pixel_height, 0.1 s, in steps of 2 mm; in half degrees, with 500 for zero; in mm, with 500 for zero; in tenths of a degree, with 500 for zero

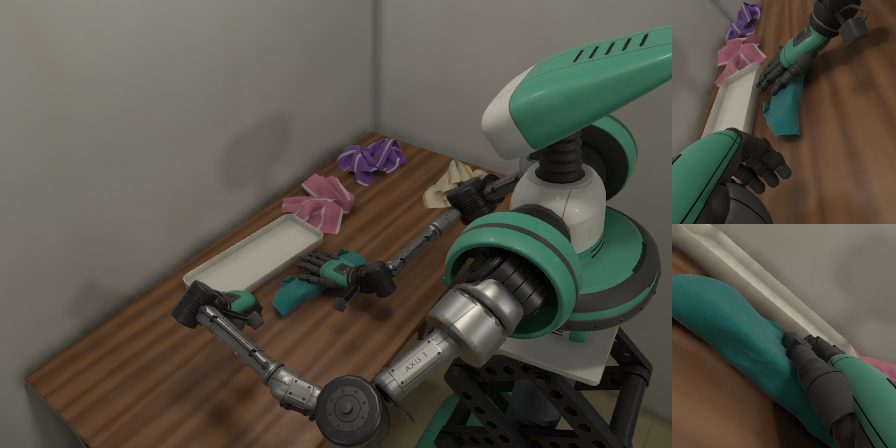R -60 954 924, -24 94 25, -68 -34 65, 30, tips 55 103 76, 27 143 97, 5 153 102, -18 145 97, -40 123 85. L -214 841 705, -1 100 2, -33 1 -94, 51, tips 14 -14 124, 21 -79 125, 4 -80 126, -13 -80 122, -28 -82 109. Base. Camera 1708, -2 62 78, 100 4 0

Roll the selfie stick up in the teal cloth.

R324289383499500498501t500499501i500500500m500500500r500500500l499499500 L246333433500500500501t500501500i500500500m500500500r500500500l500500500 B500500500
